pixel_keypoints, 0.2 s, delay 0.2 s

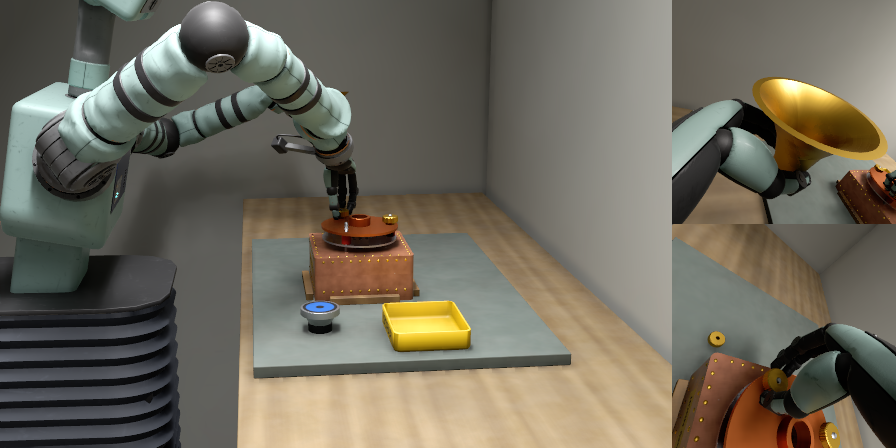R 8 -23 1636, 1 97 25, 41 -23 88, 24, tips 13 22 105, 20 57 106, 6 60 105. L -21 -211 1981, 9 53 -84, -100 3 -8, 28, tips 13 -18 104, 20 -59 105, 5 -59 104. Base. Camera 1363, -1 -97 -25

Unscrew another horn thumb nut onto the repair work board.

R503374500504481504503476495t501507498i499494498m499495499 L485309499481346500498346499t502487497i499507499m500507498 B500500500
